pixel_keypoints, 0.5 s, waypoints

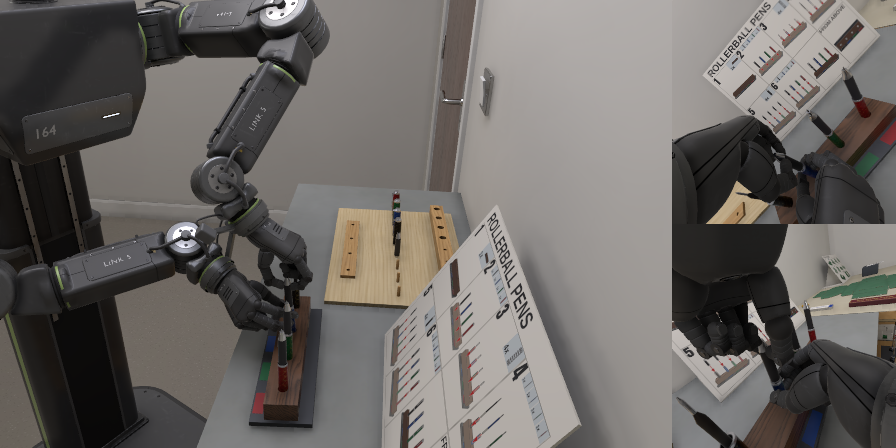R -76 146 890, 82 41 40, 19 46 -87, 7, tips 12 28 105, 20 47 106, 4 48 105, -8 36 47, -18 35 43. L -78 103 870, 3 88 48, -98 -7 18, 0, tips 15 -32 89, 15 -52 91, 5 -36 60, -8 -33 55, -18 -33 49. Base. Camera 616, 2 -89 -46

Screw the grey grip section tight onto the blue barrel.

R384593500450627497452638504t500519493i498488495m501490496r500500500l500500500 L444497500t499486495i503513494m500500500r500500500l500500500 B500500500
